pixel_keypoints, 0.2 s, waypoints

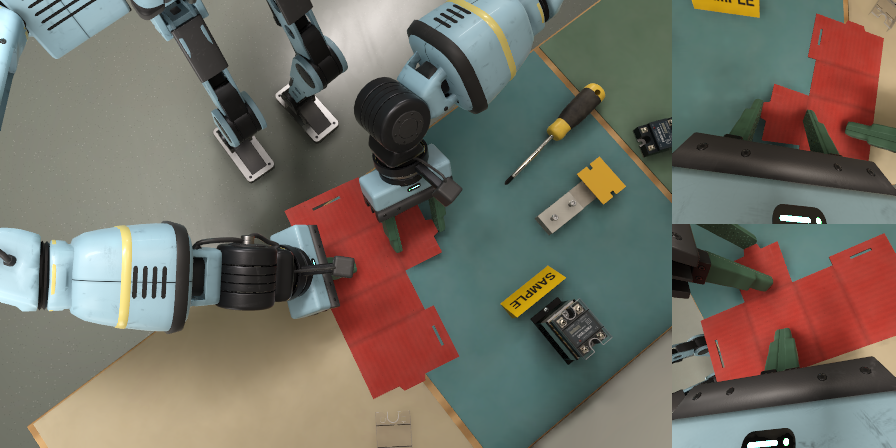R 14 62 883, 56 1 83, 28 94 -20, 0. L 115 11 884, 23 68 70, -89 43 -12, 58. Base. Camera 894, 0 -20 -98

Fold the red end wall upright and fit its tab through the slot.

R459570507507550507512576506 L564416483553528485599495485 B500500500
